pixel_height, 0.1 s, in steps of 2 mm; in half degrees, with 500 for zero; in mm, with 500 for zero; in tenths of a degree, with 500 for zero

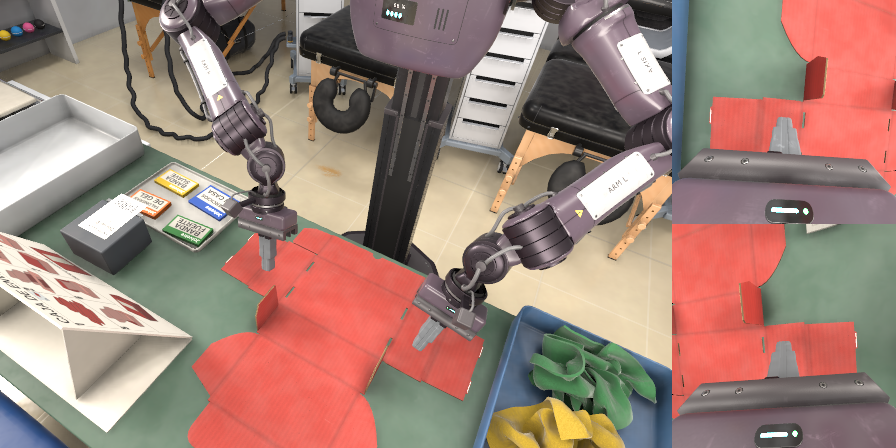R -96 672 524, 1 92 -40, -85 22 48, 0. L 192 672 362, -35 92 -20, -85 -22 48, 0. Base. Camera 1508, 4 72 69, 100 -6 0

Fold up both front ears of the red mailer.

R275246415506500509501 L436325415495500490501 B500500500
